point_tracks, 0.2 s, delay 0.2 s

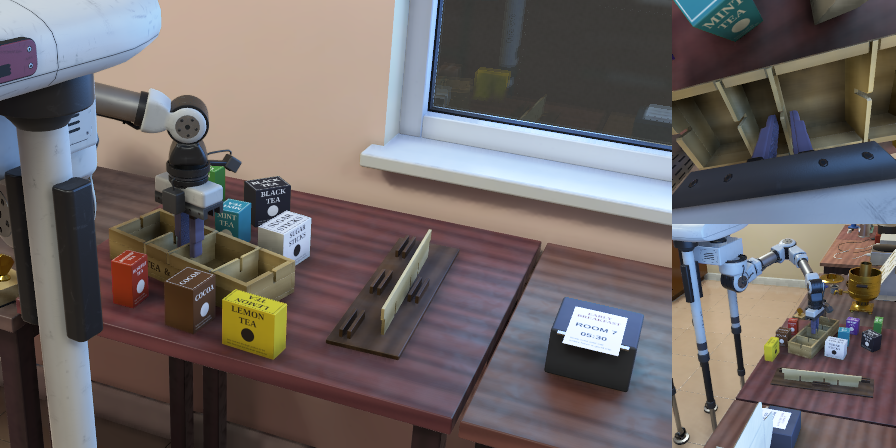R -245 38 1579, -5 91 42, 80 29 -52, 18. Base. Camera 750, 5 -91 -41
0: (187.5, 179.5, 1.528)
1: (180.6, 242.5, 1.589)
2: (196.9, 249.3, 1.569)
base: (0.000, 0.000, 0.000)

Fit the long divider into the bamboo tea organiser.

0: (188.7, 156.6, 1.512)
1: (180.9, 221.2, 1.572)
2: (199.8, 228.3, 1.550)
